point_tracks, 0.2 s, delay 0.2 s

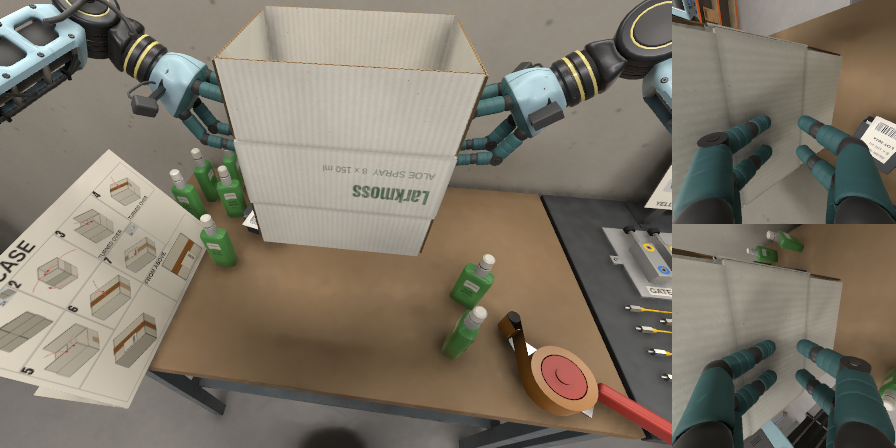R 177 -124 452, -76 36 55, 64 56 52, 21, tips 19 -16 129, 19 21 131, -19 21 131, -19 -16 129. L -145 -149 477, 76 49 43, -64 45 62, 27, tips 18 22 131, 19 -21 131, -19 -21 131, -19 22 131. Base. Head 0 49. Camera 646, 0 -65 -76
0: (545.1, 92.8, 0.387)
1: (447.6, 130.3, 0.442)
2: (459.5, 149.6, 0.463)
3: (0.019, -0.016, 0.129)
4: (0.019, 0.021, 0.131)
5: (-0.019, 0.021, 0.131)
6: (-0.019, -0.016, 0.129)
10: (167.1, 74.7, 0.426)
11: (236.5, 137.4, 0.491)
12: (250.0, 118.2, 0.462)
13: (0.018, 0.022, 0.131)
14: (0.019, -0.021, 0.131)
15: (-0.019, -0.021, 0.131)
16: (-0.019, 0.022, 0.131)
base: (0.000, 0.000, 0.000)
head: (0.000, 0.850)

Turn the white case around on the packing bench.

0: (542.8, 92.2, 0.377)
1: (442.6, 129.6, 0.430)
2: (456.5, 151.6, 0.455)
3: (0.019, -0.021, 0.131)
4: (0.019, 0.021, 0.130)
5: (-0.019, 0.021, 0.130)
6: (-0.019, -0.021, 0.131)
10: (159.6, 75.0, 0.416)
11: (230.6, 140.1, 0.485)
12: (246.2, 117.1, 0.450)
14: (0.019, -0.029, 0.133)
15: (-0.019, -0.028, 0.133)
base: (0.000, 0.000, 0.001)
head: (-0.001, 0.850)
